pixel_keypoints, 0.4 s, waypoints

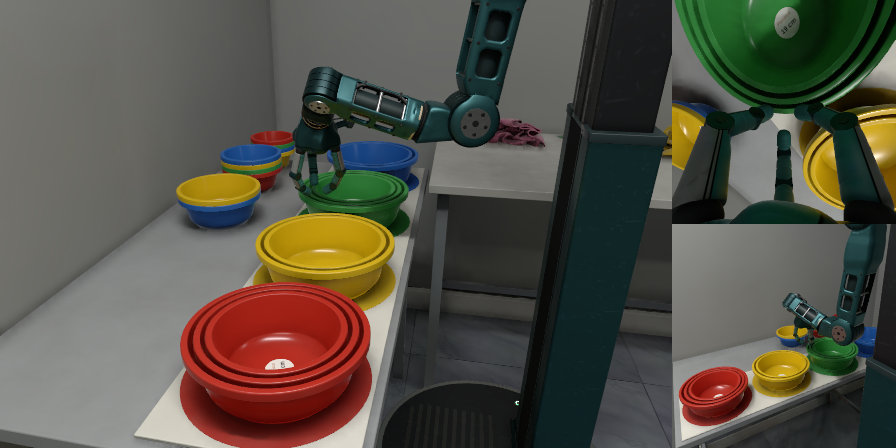R -42 -81 1120, -3 82 56, 20 56 -81, 30, tips 0 -23 152, 20 12 152, -20 12 152. Base. Camera 495, -1 -91 -40

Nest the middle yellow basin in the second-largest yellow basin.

R400360519401432512405449507t500500500i500500500m500500500 B500500500
